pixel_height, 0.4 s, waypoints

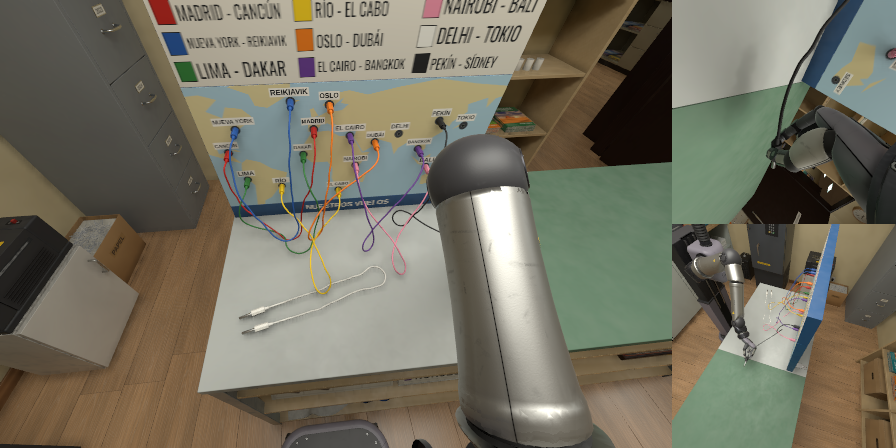R 436 514 401, 85 52 9, -26 26 93, 4, tips 13 27 104, 13 50 106, 6 38 54, -9 36 48. Base. Head -6 49. Camera 609, 0 75 66, 100 0 0

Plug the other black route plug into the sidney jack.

R496226106476448479496t501514496i502486495m500500500r500500499 B500500500
